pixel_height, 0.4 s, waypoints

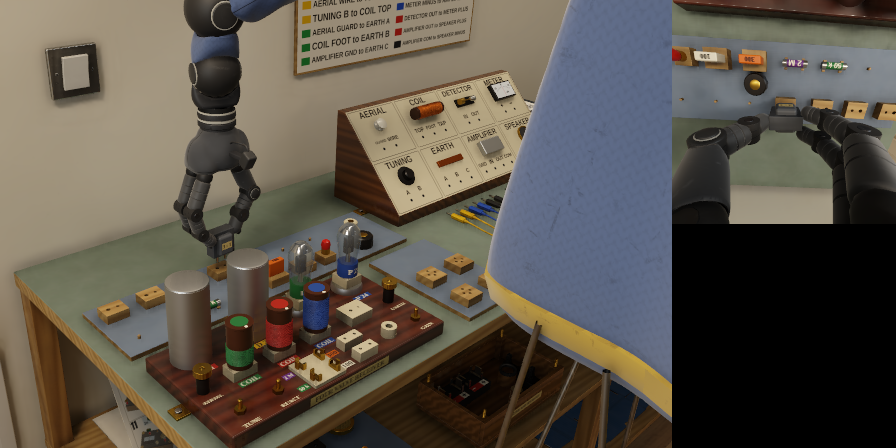R -170 571 1124, 0 100 -1, -73 0 -68, 36, tips 0 -29 176, 15 31 178, -15 28 178. Base. Camera 670, 2 44 90, 100 -4 0

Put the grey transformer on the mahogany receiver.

R222221109500500500484t500520493i500483495m500485496 B500500500
